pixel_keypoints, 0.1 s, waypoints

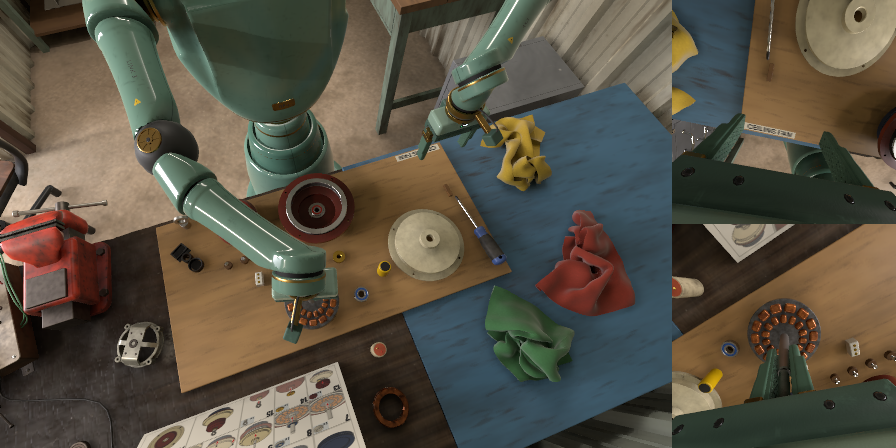R -54 144 675, 0 38 92, -100 6 -2, 14. L 243 -176 761, -1 37 93, -94 31 -13, 94. Base. Camera 801, 0 -38 -93

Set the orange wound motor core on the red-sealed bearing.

R467583483477603486467603486 L622330501582395500627374500 B500501500
